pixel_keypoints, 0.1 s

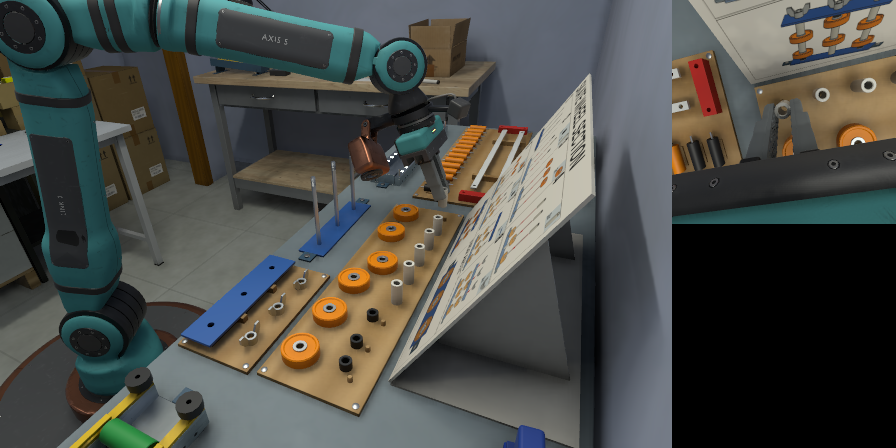R 186 -60 760, 39 87 30, -46 47 -75, 15. Camera 397, -6 -87 -49

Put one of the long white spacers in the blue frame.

R562311448589408448584417454
